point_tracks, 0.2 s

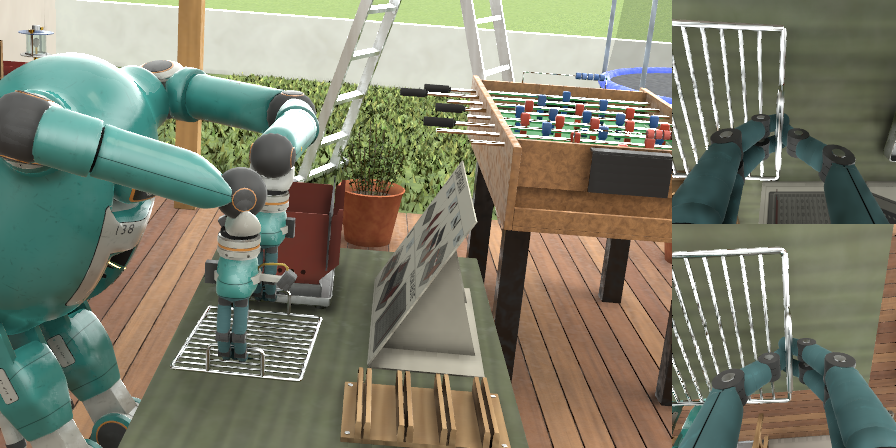R -145 182 1477, -6 96 29, -10 28 -95, 0, tips 0 0 143, 12 3 146, -12 3 145. L -116 114 1711, -6 96 29, 12 -28 95, 0, tips 0 0 144, 12 -3 145, -12 -3 145. Base. Camera 708, 7 -96 -29
0: (237.0, 270.9, 1.443)
1: (235.6, 346.9, 1.487)
2: (232.9, 352.4, 1.468)
3: (0.000, 0.000, 0.143)
4: (0.012, 0.003, 0.146)
5: (-0.012, 0.003, 0.145)
10: (268.3, 222.8, 1.676)
11: (266.1, 289.6, 1.720)
12: (263.9, 293.8, 1.701)
13: (0.000, 0.000, 0.144)
14: (0.012, -0.003, 0.145)
15: (-0.012, -0.003, 0.145)
base: (0.000, 0.000, 0.000)

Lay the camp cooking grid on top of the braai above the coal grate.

0: (245.6, 244.3, 1.460)
1: (243.8, 320.1, 1.504)
2: (241.2, 325.3, 1.485)
3: (0.000, 0.020, 0.130)
4: (0.012, -0.016, 0.136)
5: (-0.012, -0.012, 0.137)
10: (275.0, 199.9, 1.693)
11: (272.5, 266.6, 1.737)
12: (270.4, 270.5, 1.718)
13: (0.000, -0.021, 0.130)
14: (0.012, 0.014, 0.136)
15: (-0.012, 0.013, 0.136)
